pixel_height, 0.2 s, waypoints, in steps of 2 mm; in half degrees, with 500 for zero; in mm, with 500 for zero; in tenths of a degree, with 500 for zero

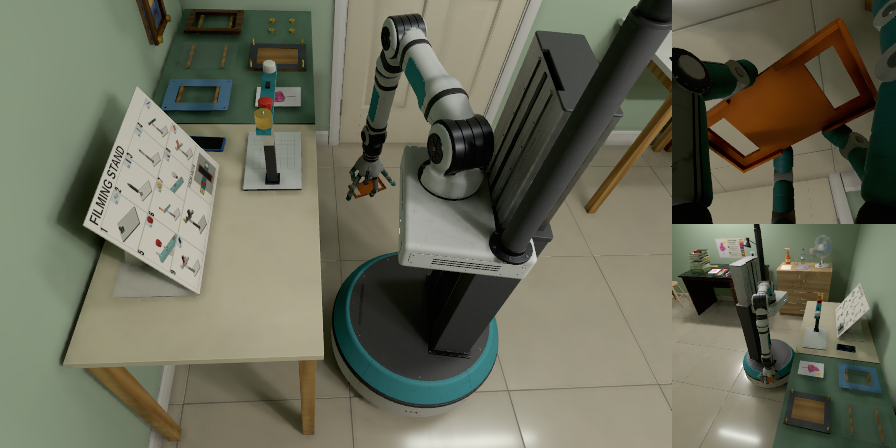R 172 1205 1150, 0 100 0, -42 0 91, 66, tips 0 -44 146, 89 -29 145, 25 31 146, -23 31 146, -100 -33 140. Base. Camera 1647, 4 78 62, 100 -5 0

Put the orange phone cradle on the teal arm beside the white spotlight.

R366181232500500500485t500532487i501499499m505476493r497474492l500500500 B500500500
